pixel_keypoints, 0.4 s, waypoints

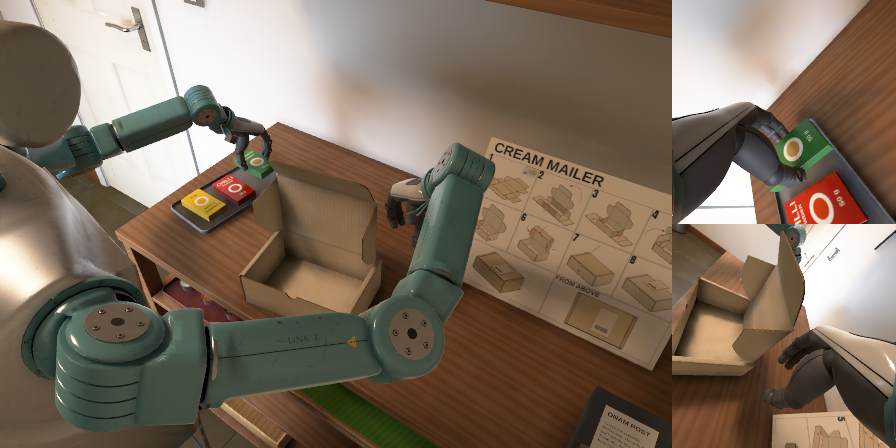R 128 12 948, 3 74 68, -47 -59 66, 45, tips 15 17 124, 21 77 126, 4 77 125. L -206 -164 1319, 3 73 68, -65 53 -54, 54, tips 15 -13 125, 21 -81 125, 4 -82 125. Base. Camera 847, -3 -74 -68

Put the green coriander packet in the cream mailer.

R573431500578524502560494498t500500500i500500500m500499500 L394389384394464391412443391t501493499i500504500m500503499 B500500500
